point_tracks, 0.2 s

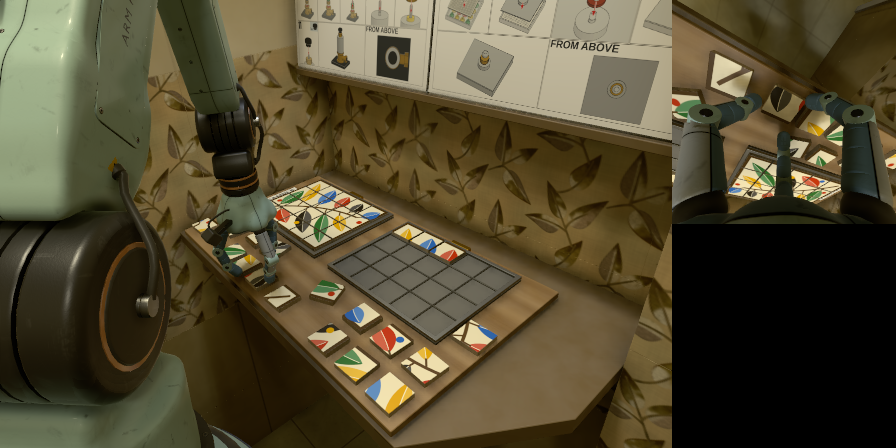R -134 72 780, 9 85 51, -60 -36 71, 57, tips 0 -37 146, 31 18 147, -32 18 146. Base. Camera 1294, -9 -85 -51
0: (243.5, 203.9, 0.718)
1: (268.2, 274.6, 0.753)
2: (247.0, 255.5, 0.807)
3: (0.000, -0.037, 0.146)
4: (0.031, 0.018, 0.147)
5: (-0.032, 0.018, 0.146)
base: (0.000, 0.000, 0.000)

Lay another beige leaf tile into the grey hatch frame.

0: (244.4, 208.3, 0.722)
1: (269.0, 278.4, 0.757)
2: (247.9, 259.1, 0.811)
